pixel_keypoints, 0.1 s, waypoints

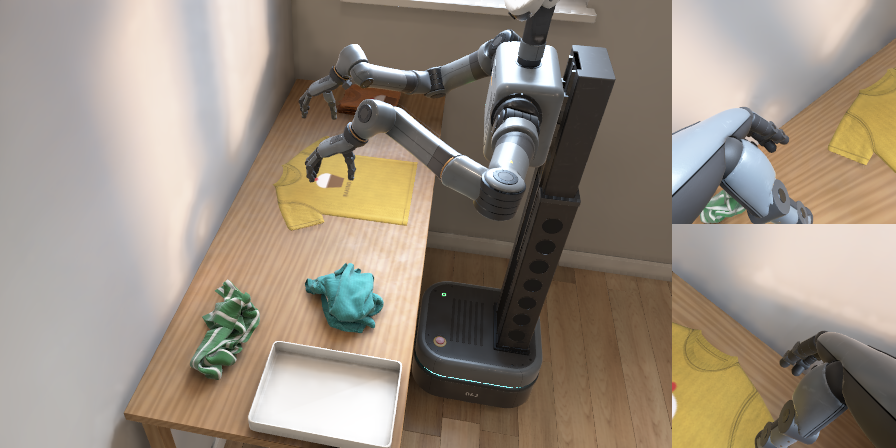R -53 -360 1968, 0 75 66, -98 -12 13, 80, tips 17 0 125, 28 96 126, 6 97 125, -17 95 121. L -8 -133 1579, 0 76 65, 98 13 -14, 80, tips 17 1 123, 28 -95 127, 6 -95 124, -17 -95 121. Base. Camera 1208, 1 -75 -66

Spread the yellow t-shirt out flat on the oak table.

R480289504494341504467336503t500501499i500497499m500495500r500498500 L486367531502425530469419529t500497500i500500498m500504500r500503500 B500500500
